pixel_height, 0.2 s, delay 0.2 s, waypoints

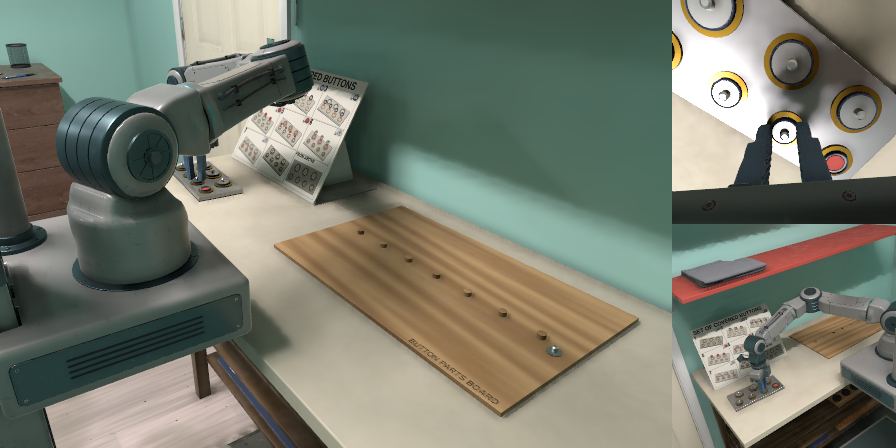R -334 451 1228, 1 100 0, 95 0 -30, 21. Base. Camera 484, 1 43 90, 100 -2 0

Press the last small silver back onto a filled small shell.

R195172040500500500500 B500500500
